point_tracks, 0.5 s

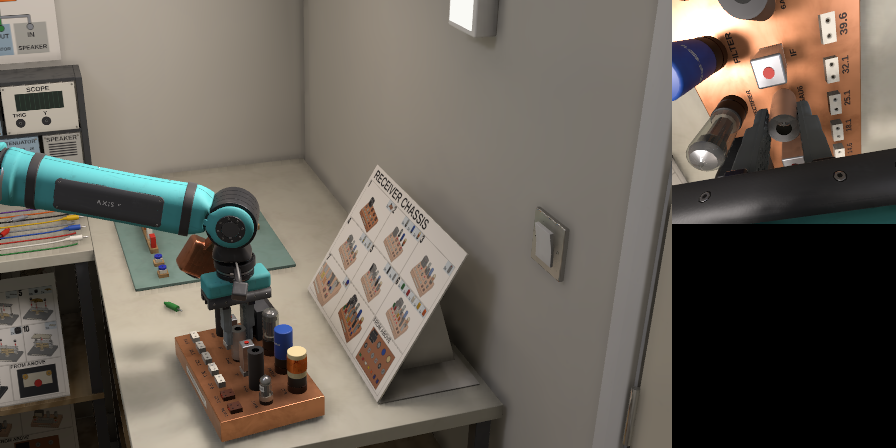R -170 192 1615, 0 91 42, -91 17 -37, 25. Base. Camera 948, 0 -91 -42
0: (234.4, 272.7, 1.565)
1: (249.6, 331.0, 1.624)
2: (224.7, 336.5, 1.607)
base: (0.000, 0.000, 0.000)

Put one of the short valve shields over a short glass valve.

0: (235.0, 281.5, 1.572)
1: (243.3, 340.8, 1.626)
2: (232.4, 343.2, 1.619)
